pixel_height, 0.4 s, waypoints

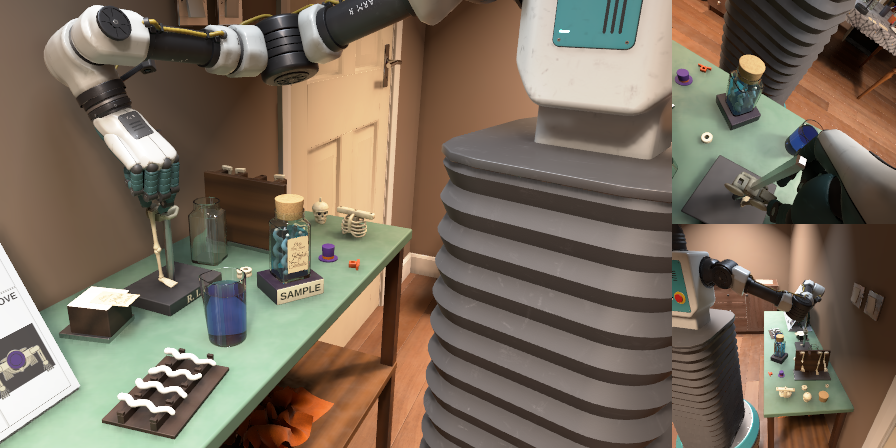R -261 265 798, -10 98 19, 88 18 -44, 6, tips 15 32 125, 15 63 126, 7 44 69, -10 42 62, -21 38 57. Base. Camera 427, 1 34 94, 100 -2 0

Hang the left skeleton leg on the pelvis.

R152178199500500500501t500501500i500500500m499500504r499499503l500500503 B500500500
